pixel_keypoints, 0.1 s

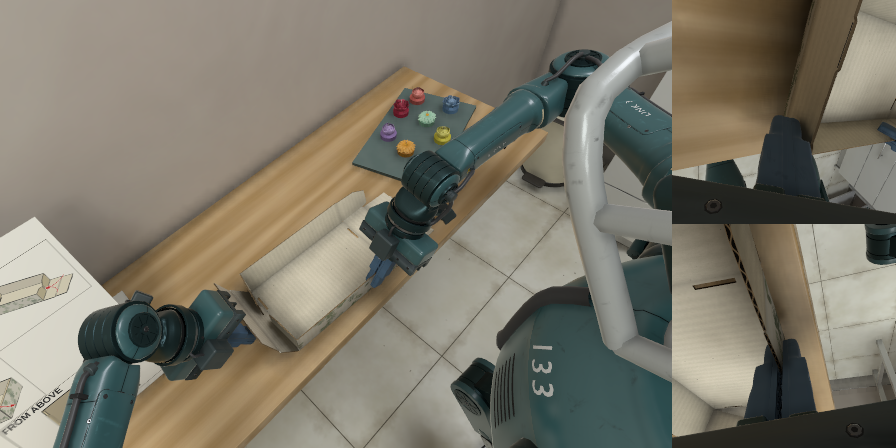R 66 89 701, -30 72 62, 66 63 -41, 1. L -131 163 615, 44 23 87, 61 -78 -10, 0. Base. Camera 1477, -9 -59 -80

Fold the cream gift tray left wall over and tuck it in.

R563498512535574505542583507 L365648498428644499419660498 B500500500
